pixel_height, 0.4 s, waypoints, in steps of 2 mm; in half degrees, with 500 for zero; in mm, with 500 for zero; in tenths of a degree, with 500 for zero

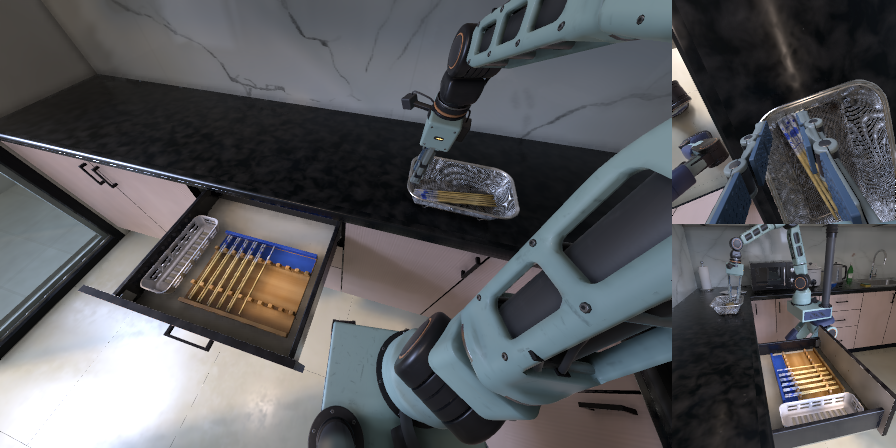R 220 400 463, 1 98 18, 36 -17 92, 32. Base. Camera 1349, 0 81 58, 100 0 0

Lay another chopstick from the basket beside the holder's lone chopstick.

R468183458502474494500 B500500500
